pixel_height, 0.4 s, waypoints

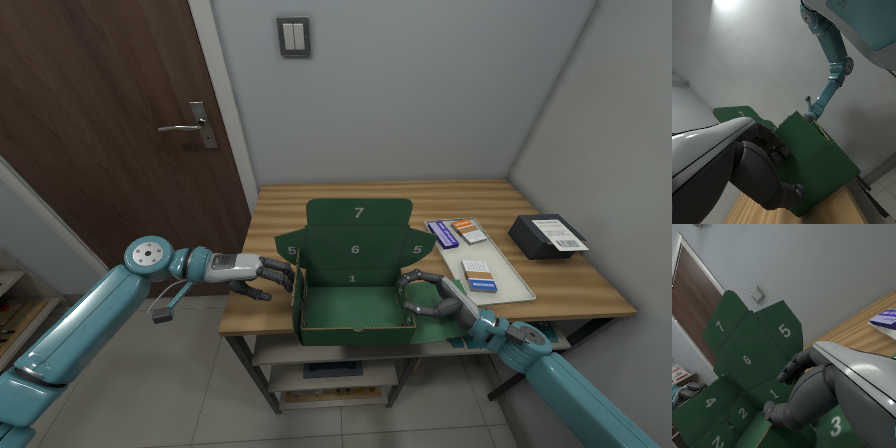R 150 473 296, -100 8 -1, -2 -14 99, 36, tips 18 25 123, 21 72 124, 7 80 125. L -119 444 290, 56 83 6, -83 56 -8, 44, tips 15 -17 124, 22 -76 125, 4 -76 125. Base. Head -2 42. Camera 550, 0 67 74, 100 0 0

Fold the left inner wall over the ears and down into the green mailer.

R405296072499500500508t497493501i500505501m498498501 L276289105500500500501t500500500i500500500m500498500 B500500500
